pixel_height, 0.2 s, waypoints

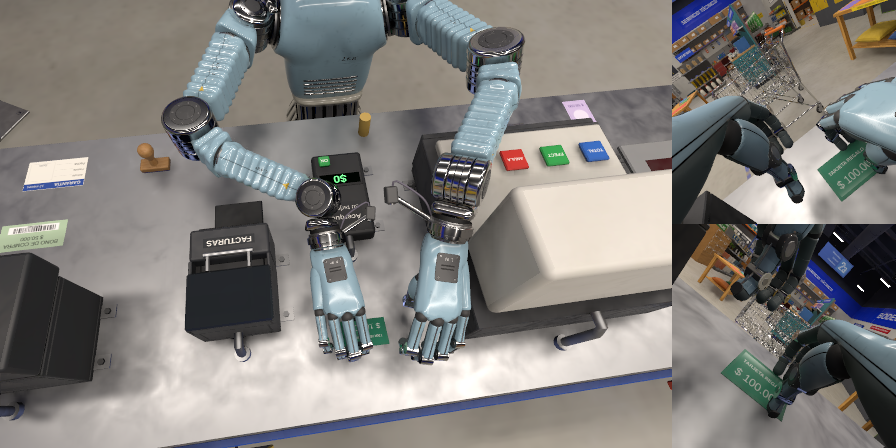R 39 689 123, 5 95 -30, 21 -31 -93, 37, tips 16 63 127, 25 117 128, 6 117 128, -11 113 122, -28 116 106. L 132 621 128, -14 99 -2, 8 3 100, 54, tips 16 -54 128, 25 -124 127, 6 -125 127, -11 -125 122, -27 -128 106. Camera 712, 2 90 44, 100 -2 0

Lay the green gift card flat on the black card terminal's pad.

R349331016500500500499t500499500i500498500m500499500r500498500l500498500 L409320091500500500499t500501500i500500500m500500500r500500500l500500500
